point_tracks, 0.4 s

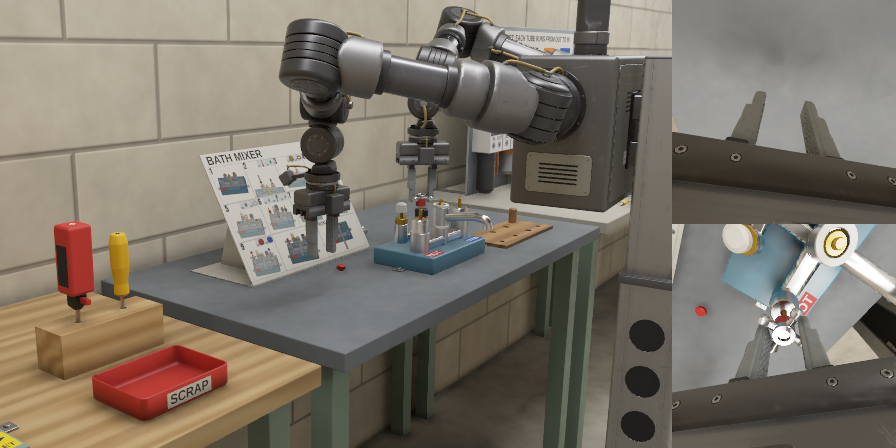R 190 -63 1718, -1 97 23, 99 -2 12, 31. L -28 48 1515, -1 97 23, 71 -15 68, 39. Base. Camera 1304, 1 -98 -22
0: (421.8, 141.2, 1.691)
1: (409.0, 195.0, 1.715)
2: (431.1, 194.6, 1.721)
10: (321.3, 187.5, 1.487)
11: (331.6, 244.7, 1.535)
12: (309.8, 250.0, 1.495)
base: (0.000, 0.000, 0.000)

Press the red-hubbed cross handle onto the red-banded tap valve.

0: (421.7, 142.6, 1.691)
1: (411.0, 196.3, 1.715)
2: (428.8, 196.0, 1.720)
10: (321.3, 187.5, 1.487)
11: (331.7, 244.8, 1.535)
12: (309.8, 250.1, 1.494)
